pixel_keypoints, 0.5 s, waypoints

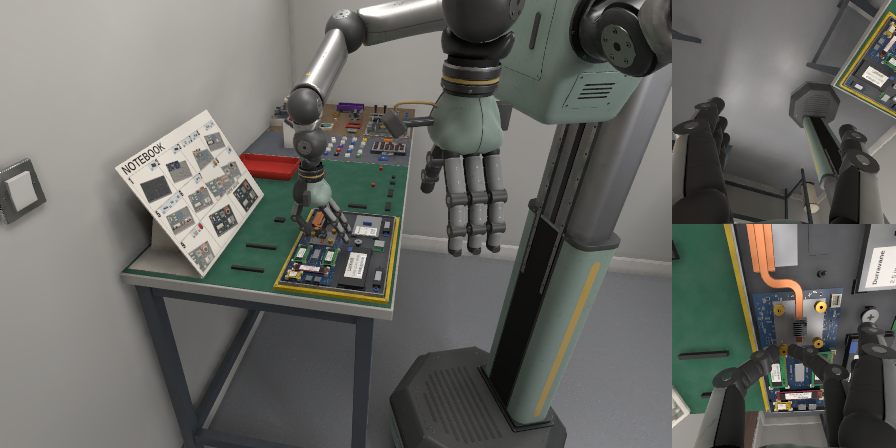R -57 18 1060, 0 85 52, 98 10 -16, 7, tips 0 -14 145, 23 86 141, 0 11 147, -23 88 141. L 142 -20 534, 0 86 52, -17 -51 84, 126, tips 0 76 145, 23 -74 147, 0 -74 147, -23 -74 147. Base. Camera 620, 0 -85 -52

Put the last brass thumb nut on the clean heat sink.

R475449503472511503480513504t500506498i500500500m500492497r500500500 L626335500591438500637522500 B500500500
